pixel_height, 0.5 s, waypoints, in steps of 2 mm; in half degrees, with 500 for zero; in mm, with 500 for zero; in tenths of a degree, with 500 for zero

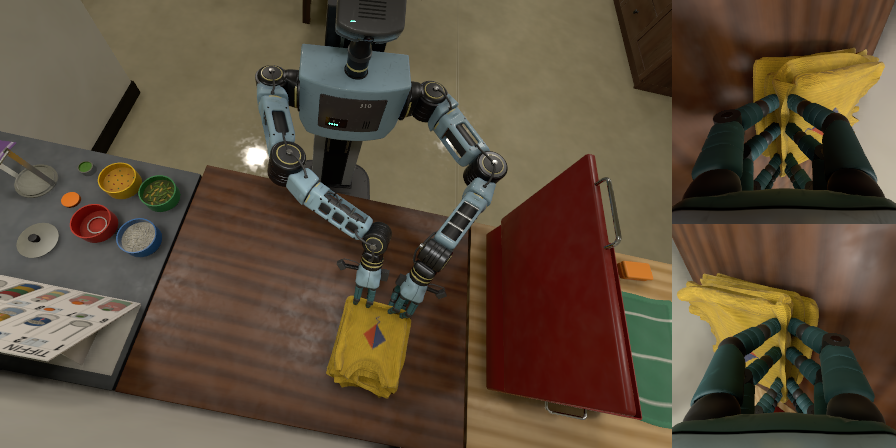R 173 938 149, -4 82 -57, 22 57 79, 2, tips 19 -9 132, 19 9 132, -19 8 132, -19 -9 133. L 274 938 121, -25 82 -52, -21 -57 -79, 3, tips 19 9 132, 19 -11 131, -19 -10 132, -19 8 132. Base. Camera 1783, 9 92 38, 99 -10 0

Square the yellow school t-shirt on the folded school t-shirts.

R362298424500500501535t500478500i500523499m500523500r500479499 L397308424500500500534t500522500i500479500m500478499r500523499
